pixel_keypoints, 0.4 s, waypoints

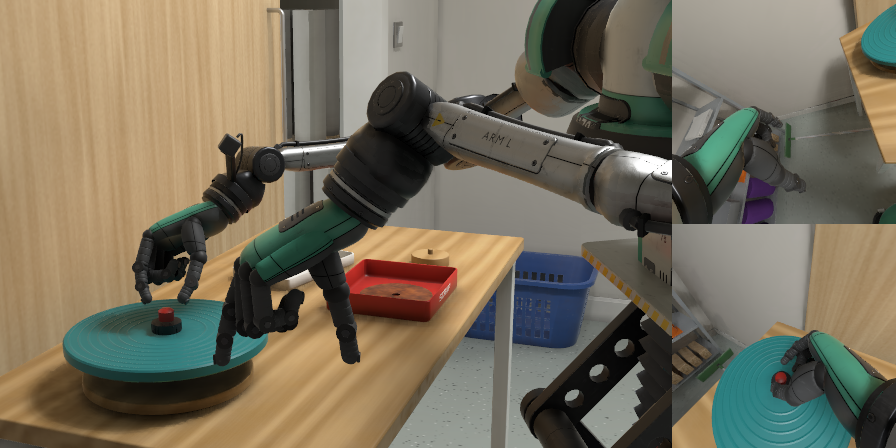R -219 89 1182, -4 91 -41, -99 0 11, 19, tips 15 23 124, 15 71 126, 6 43 75, -10 40 66, -21 39 59. L -42 105 771, 0 97 25, 100 -1 5, 64, tips 16 7 124, 16 -100 125, 6 -44 74, -10 -40 66, -21 -39 60. Base. Camera 1292, -1 -97 -25

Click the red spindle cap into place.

R341476500374602496286602503t500465499i508535499m499559551r500500500l500500500 L447478500t500500500m500500500r500500500l500500500 B500500500
